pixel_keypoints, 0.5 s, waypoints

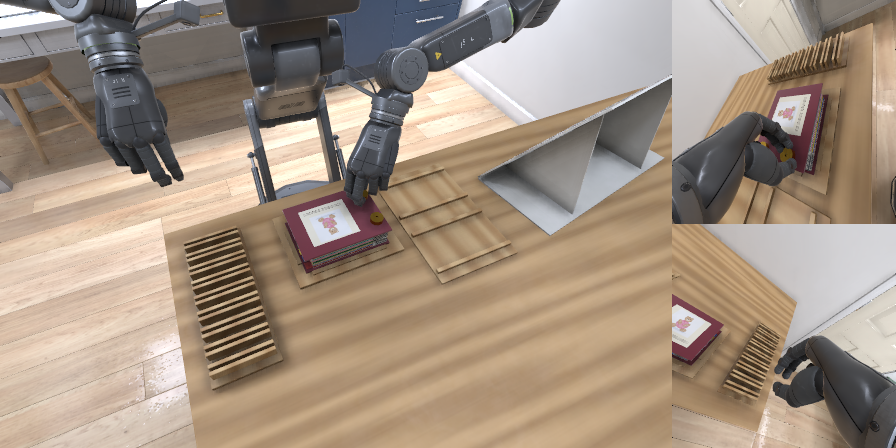R -244 -81 519, 0 62 79, 32 74 -59, 10, tips 15 34 124, 24 59 125, 7 59 125, -10 40 66, -22 39 60. L 49 -63 681, 0 63 78, 43 -71 56, 15, tips 17 -32 124, 24 -61 125, 7 -62 125, -10 -40 61, -20 -39 55. Base. Camera 556, 0 -62 -79

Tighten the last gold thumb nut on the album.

R298307500334409498335426503t501500500m500501500r500500500l500499499 L529375497529447488520453508t497488496i499504499m499507497r499499496l500499497 B500500500
